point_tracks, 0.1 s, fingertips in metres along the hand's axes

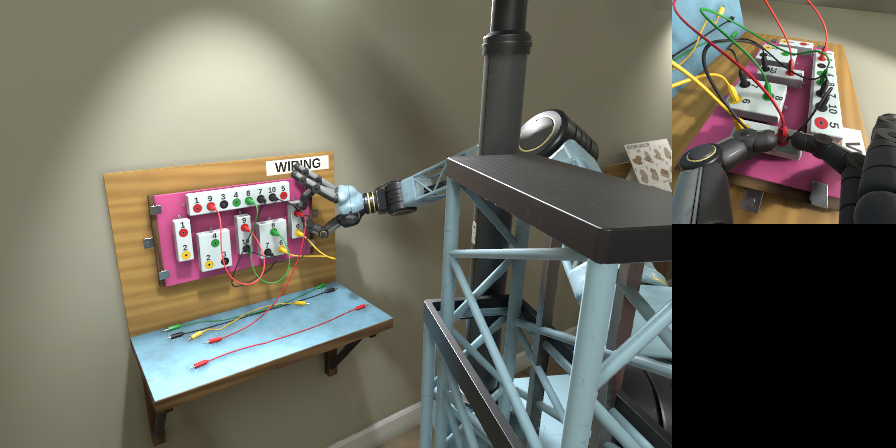R -96 -31 1265, -99 14 7, -16 -91 -37, 16, tips 0 -21 158, 30 120 161, 0 19 160, -30 124 158. Base. Camera 1342, -1 -96 -29
0: (343.2, 205.8, 1.257)
1: (301.9, 217.9, 1.272)
2: (299.5, 206.1, 1.259)
3 thumb: (0.000, -0.021, 0.158)
4 index: (0.030, 0.120, 0.161)
5 middle: (0.000, 0.019, 0.160)
6 ring: (-0.030, 0.124, 0.158)
base: (0.000, 0.000, 0.000)

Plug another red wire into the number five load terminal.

0: (343.4, 206.2, 1.255)
1: (302.1, 218.3, 1.270)
2: (299.7, 206.5, 1.257)
4 index: (0.030, 0.125, 0.157)
5 middle: (0.000, 0.018, 0.160)
6 ring: (-0.030, 0.125, 0.157)
base: (0.000, 0.000, -0.001)
